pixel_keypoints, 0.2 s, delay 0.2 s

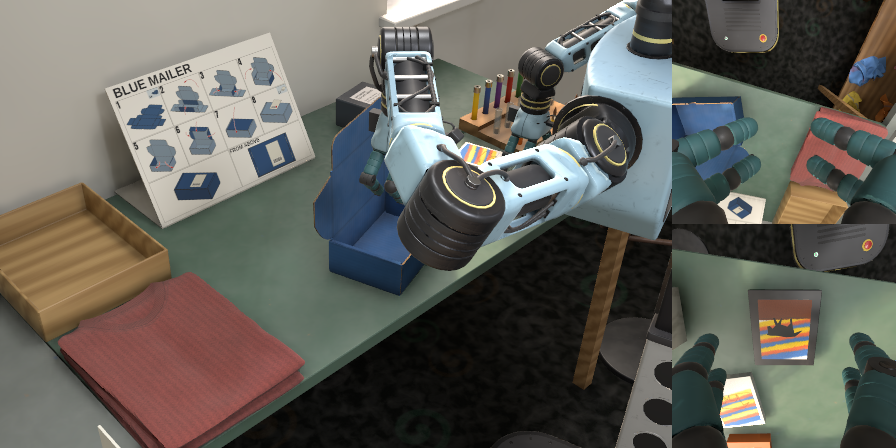R 398 -123 1760, 0 81 58, -63 45 -63, 112, tips 19 -66 131, 19 66 131, -19 66 131, -19 -66 131. L 92 -47 1237, 0 82 58, -51 49 -70, 40, tips 19 28 114, 19 -28 113, -19 -28 113, -19 28 113. Base. Camera 1807, 0 -82 -58

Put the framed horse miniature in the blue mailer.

R695335500t500500499i500500500m500500499r500500499 L564343500539483479581421520t500537517i500464519m500464519r500536519
